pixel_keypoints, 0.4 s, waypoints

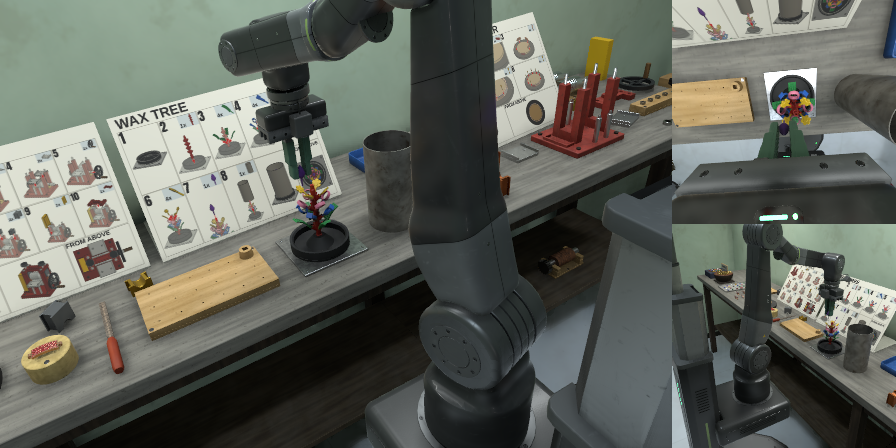R -64 -97 896, 10 83 54, 87 -34 37, 14. Base. Camera 584, -10 -83 -54

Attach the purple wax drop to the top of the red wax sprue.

R463315515467413517477408511 B500500500
